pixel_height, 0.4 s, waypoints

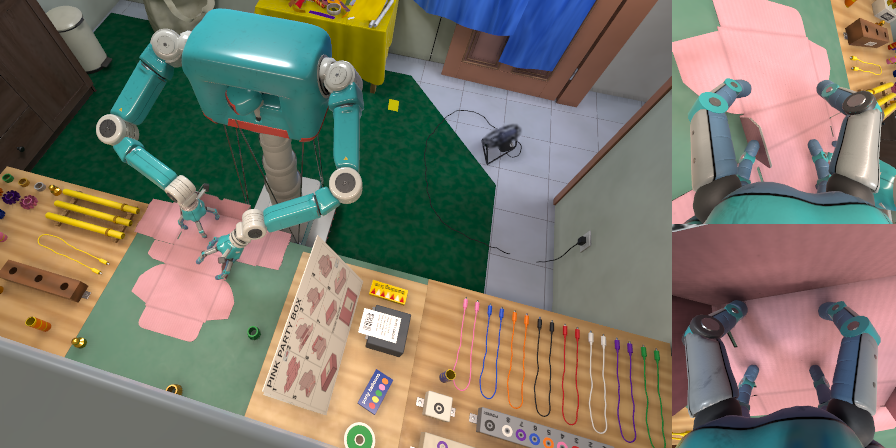R -469 1239 657, 1 100 0, 35 -1 -94, 100, tips 0 -57 123, 54 0 123, 0 56 123, -55 0 122. L -373 1153 470, -68 67 -28, -62 -74 -26, 93, tips 0 52 123, 52 0 123, 0 -54 123, -53 0 123. Base. Camera 1253, 1 88 47, 100 -1 0

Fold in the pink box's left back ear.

R201222005501500501499t500501500i501500501m500500500r496500501 L202261069500500500497t500499500i500500500m500504500r500500500 B500500500
